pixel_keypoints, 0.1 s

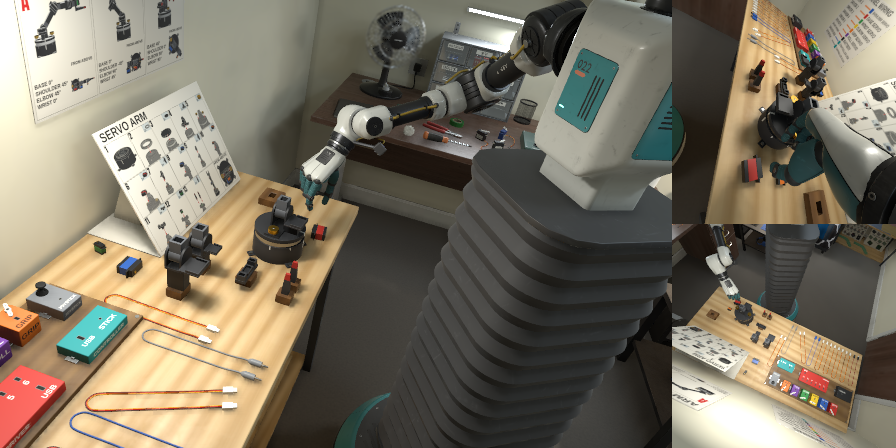R -46 -52 1250, -18 82 55, -66 31 -68, 23, tips 15 20 125, 15 73 125, 7 44 74, -10 40 66, -21 39 60. Base. Camera 758, 17 -82 -55

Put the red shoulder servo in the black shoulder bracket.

R492405506489464507479473504t500500500i500500500m500500500r500500499l500500500 B500500500
